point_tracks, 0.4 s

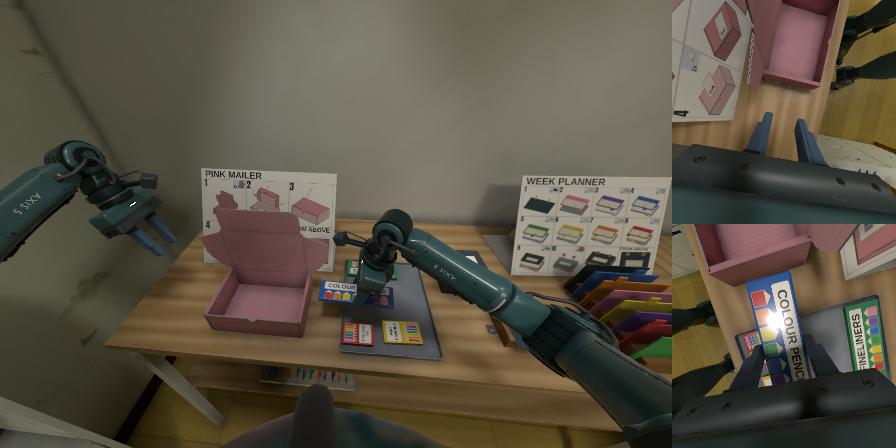R 51 163 563, -26 73 63, 14 -62 77, 55. L -392 47 534, 35 76 55, -9 61 -79, 32. Base. Head -4 38. Camera 572, 0 -79 -61
0: (374.5, 258.9, 0.487)
1: (355.4, 304.7, 0.533)
2: (357.4, 278.2, 0.592)
10: (117.8, 200.7, 0.468)
11: (155.0, 251.5, 0.514)
12: (170.3, 236.0, 0.554)
base: (0.000, 0.000, 0.000)
head: (-0.073, 0.659)

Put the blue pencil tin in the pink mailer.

0: (327.4, 256.3, 0.490)
1: (312.5, 300.9, 0.538)
2: (317.8, 277.1, 0.591)
10: (117.7, 200.7, 0.468)
11: (155.0, 251.5, 0.514)
12: (170.3, 236.0, 0.554)
